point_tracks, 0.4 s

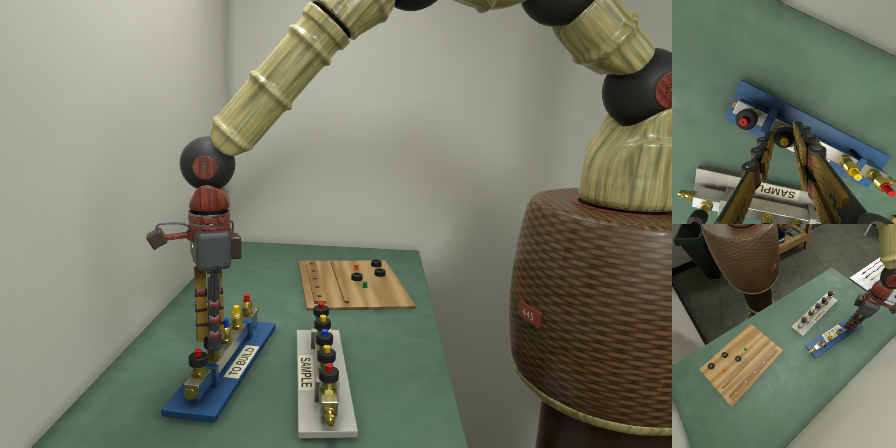R -202 178 921, -3 97 24, -35 -23 91, 27. Base. Camera 1333, 3 -97 -24
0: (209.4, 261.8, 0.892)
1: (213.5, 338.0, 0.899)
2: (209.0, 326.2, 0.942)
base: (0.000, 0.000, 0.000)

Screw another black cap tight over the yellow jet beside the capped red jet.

0: (209.8, 261.4, 0.893)
1: (214.9, 339.5, 0.894)
2: (208.8, 324.0, 0.950)
